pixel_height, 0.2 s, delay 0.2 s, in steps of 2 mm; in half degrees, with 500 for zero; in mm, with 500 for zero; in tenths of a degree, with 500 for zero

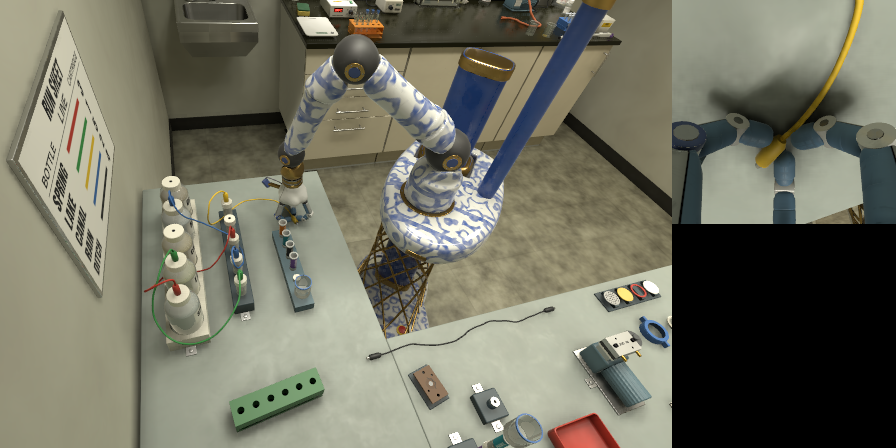R -19 905 813, 8 100 -4, 79 -4 62, 17, tips 0 -19 133, 13 7 133, -14 8 133. Base. Camera 1706, 10 74 66, 99 -13 0

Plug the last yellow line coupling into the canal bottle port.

R293217400500500500496t500499500i493496500m499500499 B500500500
